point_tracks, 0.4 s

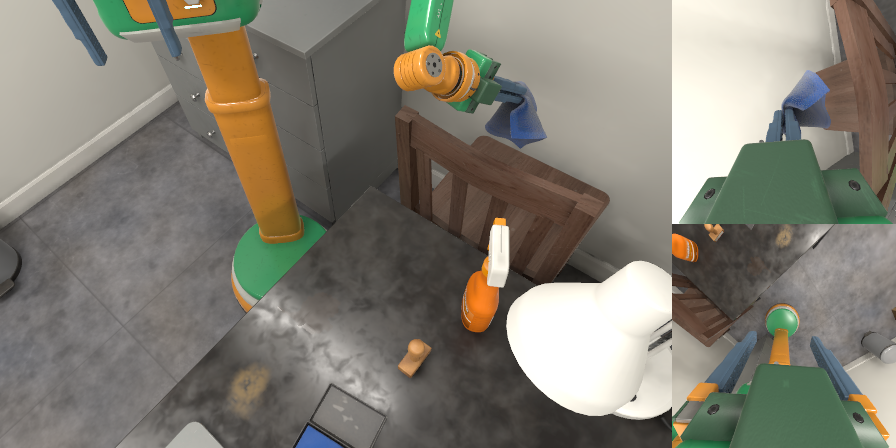R -237 -207 549, 8 55 83, -99 11 3, 80. L 297 -215 767, 80 -2 59, -36 78 51, 4. Camera 1576, -8 -55 -83
0: (79.6, -59.5, 0.450)
1: (176.0, 42.6, 0.548)
2: (92.9, 52.8, 0.551)
10: (468.8, 80.9, 0.695)
11: (510.9, 99.1, 0.773)
12: (518.9, 85.7, 0.760)

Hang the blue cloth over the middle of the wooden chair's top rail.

0: (79.0, -58.9, 0.450)
1: (175.6, 43.1, 0.548)
2: (92.5, 53.4, 0.550)
10: (466.3, 92.5, 0.713)
11: (508.3, 108.1, 0.789)
12: (514.8, 97.3, 0.779)
